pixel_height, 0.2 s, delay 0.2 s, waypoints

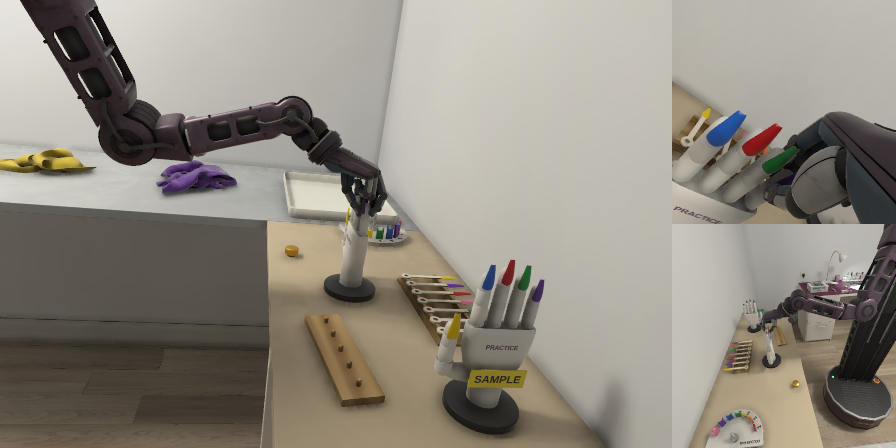R 83 248 814, 26 96 -5, 96 -27 -7, 7, tips 13 28 104, 20 46 105, 5 50 105, -9 36 47, -18 35 42. Base. Camera 424, 4 33 94, 99 -12 0

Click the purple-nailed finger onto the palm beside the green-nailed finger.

R364214166500500500493t500513496i499496498m500493497r500499501l501499501 B500500500
